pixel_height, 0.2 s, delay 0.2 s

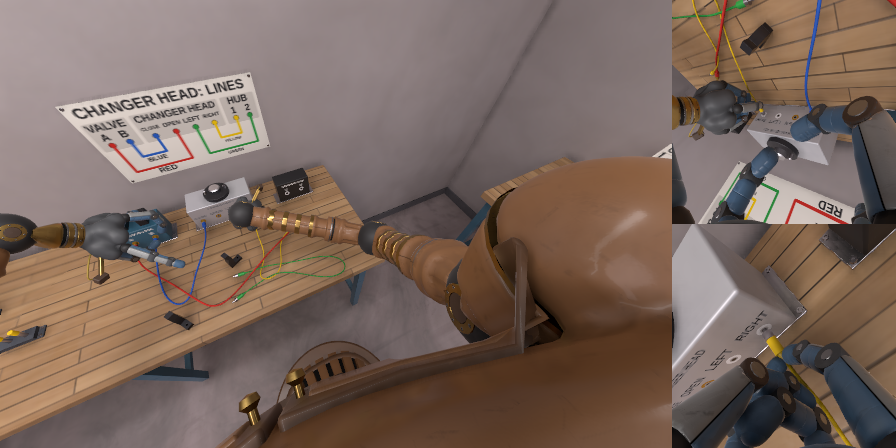R -366 755 595, -29 75 60, 32 67 -67, 0, tips 0 28 138, 10 1 178, 0 -23 93, -10 1 178. L -544 597 377, 39 79 48, -50 62 -61, 26, tips 0 23 163, 146 0 157, 0 -23 163, -146 0 157. Base. Camera 809, 0 81 58, 100 0 0

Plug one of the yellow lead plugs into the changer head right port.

R248210057500500500500t500507487i488498493m500500510r512498492 L161236212500500500501t500501500i500500501m500500500r500500500 B500500500
